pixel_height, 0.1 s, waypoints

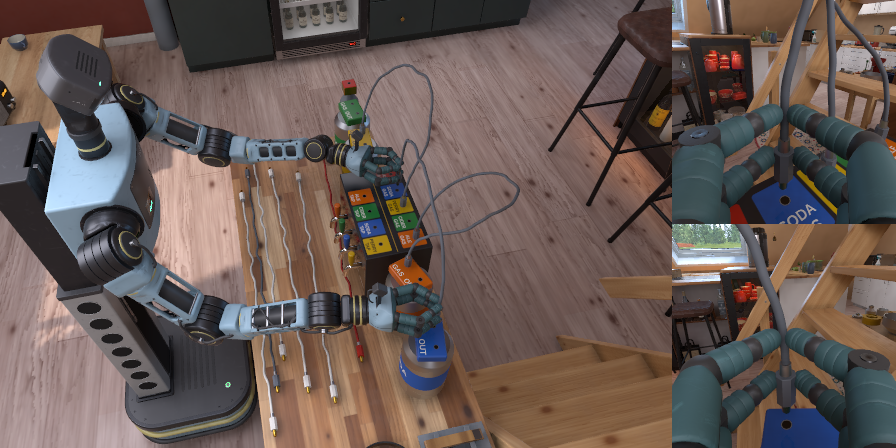R 171 925 538, 100 0 1, 1 2 -100, 2, tips 18 -9 130, 19 9 129, -19 15 131, -19 -12 130. L 130 964 971, 92 1 -38, -38 -2 -92, 2, tips 18 9 130, 19 -9 130, -19 -13 131, -19 13 131. Base. Camera 1206, -2 77 64, 100 3 0

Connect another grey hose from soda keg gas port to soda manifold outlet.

R435307281500499500498t501517491i500478488m500473486r500525487 L396169241500500500498t500485492i500524486m500527485r500472485 B500500500
